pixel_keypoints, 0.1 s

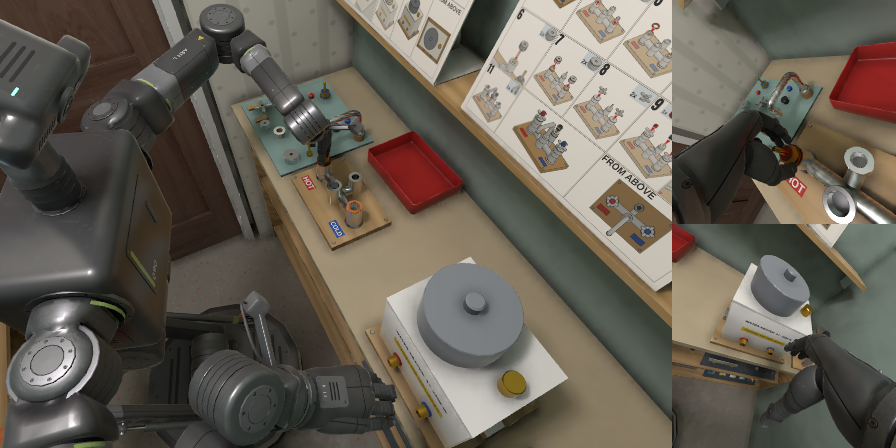R 8 247 556, 2 57 82, 99 -15 8, 96, tips 15 -12 123, 21 106 124, 4 106 125, -13 107 122, -28 104 102. L -31 -180 1015, 4 57 82, -7 82 -57, 29, tips 14 -24 125, 23 -68 125, 6 -68 125, -10 -40 66, -22 -39 60. Base. Camera 834, -2 -57 -82

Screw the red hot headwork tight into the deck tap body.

R505728500464769500544747500t500500500 L485340500487404502487387498t501500500i500505500m500505500r500500500l500500500 B500500500
